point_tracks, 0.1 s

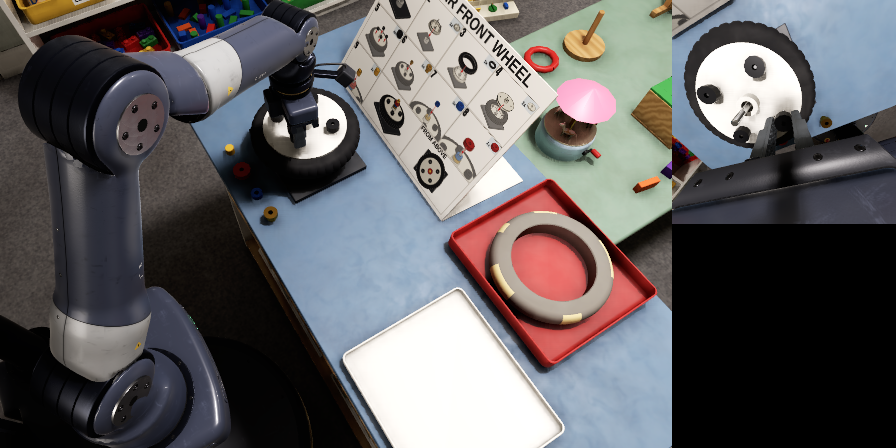R -70 -159 905, -1 48 88, 37 82 -44, 24. Base. Camera 843, 0 -47 -88
0: (291.4, 84.7, 0.799)
1: (291.4, 124.2, 0.914)
2: (299.6, 142.5, 0.895)
base: (0.000, 0.000, 0.000)

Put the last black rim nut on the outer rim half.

0: (291.3, 87.2, 0.805)
1: (293.4, 130.7, 0.915)
2: (297.4, 139.7, 0.905)
